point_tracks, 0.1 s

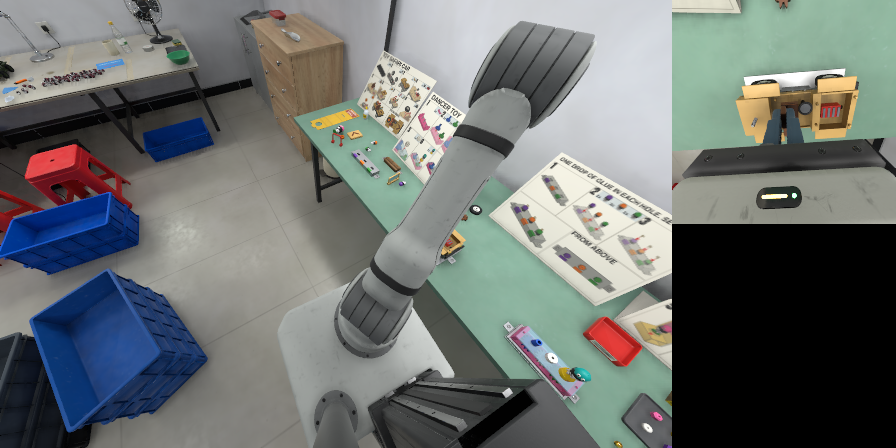R 371 -26 807, 0 56 83, 50 71 -49, 7. Base. Camera 757, 0 -56 -83
0: (452.4, 193.5, 0.707)
1: (435.3, 213.2, 0.813)
2: (440.8, 218.4, 0.800)
base: (0.000, 0.000, 0.000)

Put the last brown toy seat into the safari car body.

0: (450.5, 196.4, 0.719)
1: (434.6, 216.1, 0.823)
2: (438.5, 220.0, 0.814)
